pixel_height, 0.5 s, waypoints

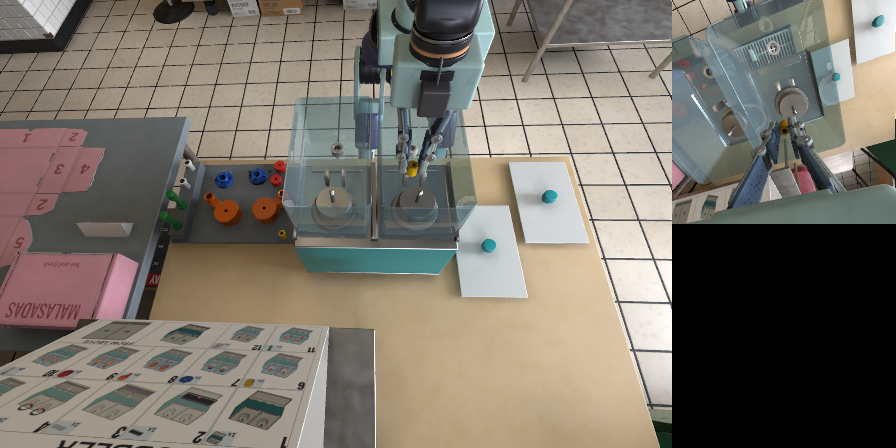R 92 429 303, -1 99 -10, 99 0 -11, 17. Base. Camera 780, -7 91 41, 100 7 0

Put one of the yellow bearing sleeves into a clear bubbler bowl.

R422175312499494500483 B500500500
